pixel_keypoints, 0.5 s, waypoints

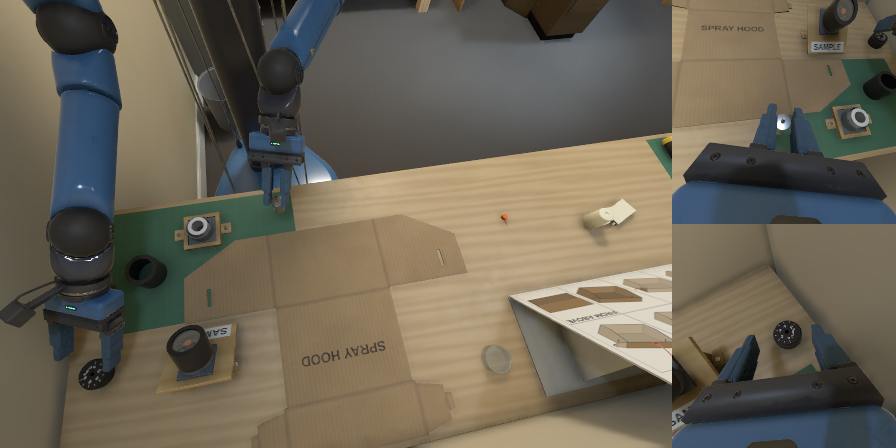R -419 222 518, -19 94 28, -98 -20 3, 74. L -117 -49 600, -10 94 34, -99 -10 -1, 22. Base. Camera 649, 5 -37 -93

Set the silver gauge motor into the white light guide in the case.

R250601500 L383366522363450517371456512
